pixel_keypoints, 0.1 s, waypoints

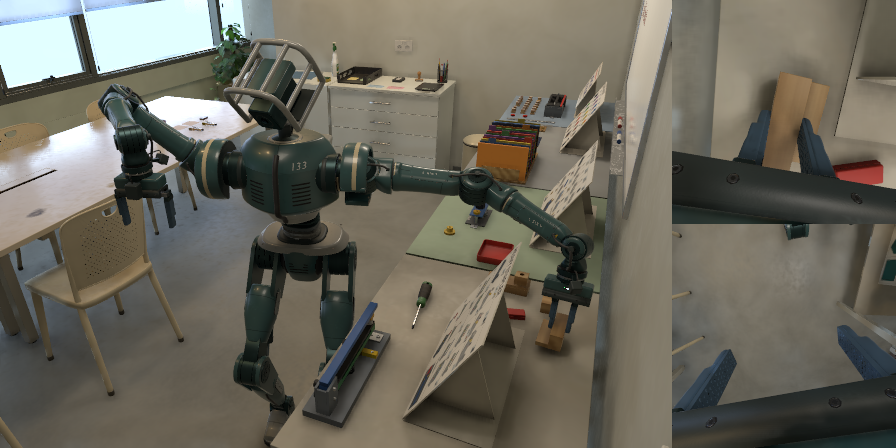R -458 -7 1304, 3 89 46, 98 6 -18, 110. L 565 256 1341, -10 96 26, -87 -21 45, 29. Base. Camera 925, -3 -89 -46

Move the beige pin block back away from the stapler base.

R304427500 L731585501712647500729655503 B500500500
